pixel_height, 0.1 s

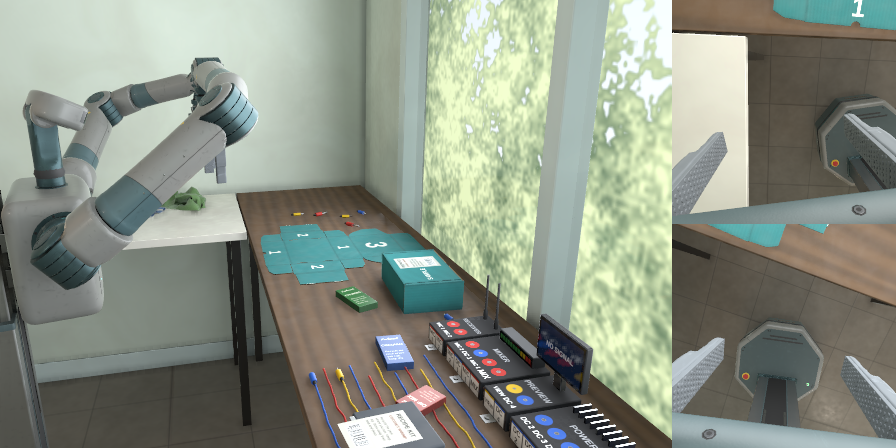R -322 322 1488, 0 100 0, 42 0 -91, 128. L -433 367 1884, 0 100 0, 42 0 -91, 128. Base. Camera 655, 0 30 95, 100 1 0

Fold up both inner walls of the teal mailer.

R214172333500500500500 L206160288 B516561479
